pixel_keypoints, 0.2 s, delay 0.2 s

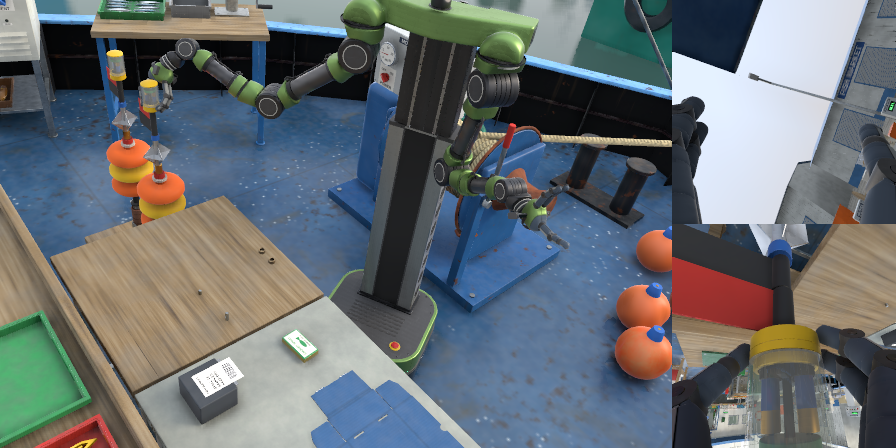R -652 -422 2051, -31 95 3, 93 31 -23, 51, tips 0 -34 145, 12 35 146, -12 34 147. L 595 -19 1521, 30 5 -95, 10 99 9, 126, tips 0 75 145, 12 -74 147, -12 -74 147. Base. Camera 2178, 10 -77 -63

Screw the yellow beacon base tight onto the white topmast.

R337285478318315504317326491t500511498i500489498m500490498 L696486500726529500723447500 B500500500
